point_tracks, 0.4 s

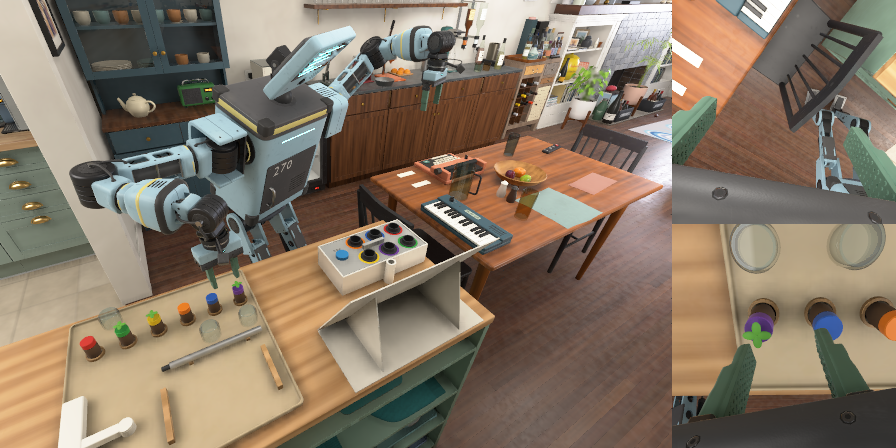R -297 145 897, -1 81 58, -75 38 -54, 52. L 359 -458 1279, -2 81 58, -59 46 -66, 110. Base. Camera 756, 1 -81 -58
0: (215.2, 242.0, 0.827)
1: (236.3, 270.9, 0.917)
2: (211.4, 283.4, 0.878)
10: (435.1, 68.8, 1.209)
11: (422.1, 106.7, 1.236)
12: (435.8, 99.1, 1.322)
base: (0.000, 0.000, 0.000)

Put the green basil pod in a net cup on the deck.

0: (172.7, 255.7, 0.790)
1: (198.9, 284.8, 0.878)
2: (170.8, 298.2, 0.840)
10: (435.1, 68.9, 1.209)
11: (422.1, 106.9, 1.236)
12: (435.8, 99.2, 1.322)
